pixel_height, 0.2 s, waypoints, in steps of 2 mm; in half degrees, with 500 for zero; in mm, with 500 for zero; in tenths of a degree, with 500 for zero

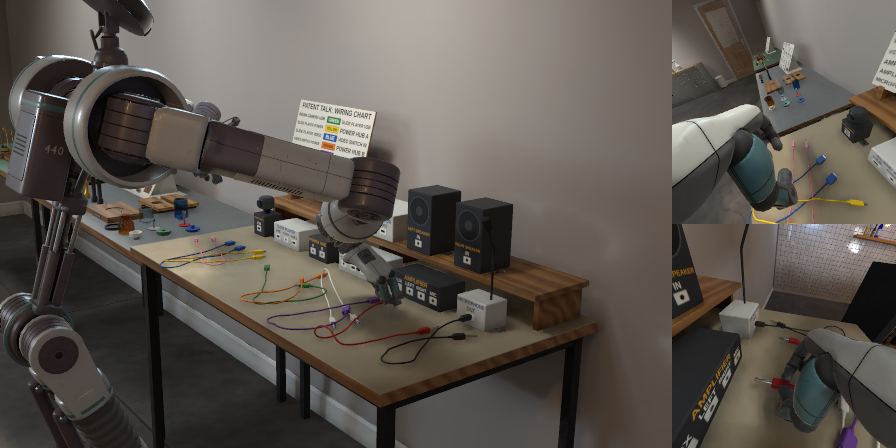R 142 744 2007, 34 93 14, 40 -1 -92, 1, tips 25 42 134, 28 70 136, 9 56 79. L -381 535 2498, 20 97 14, 59 0 -81, 20, tips 24 -30 134, 25 -87 135, 8 -54 93. Base. Camera 1571, 0 26 97, 100 0 0

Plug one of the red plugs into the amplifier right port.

R391304410500500500499t503527484i505475482m500500500 L210181518t500500500i500500500m500500500 B500500500
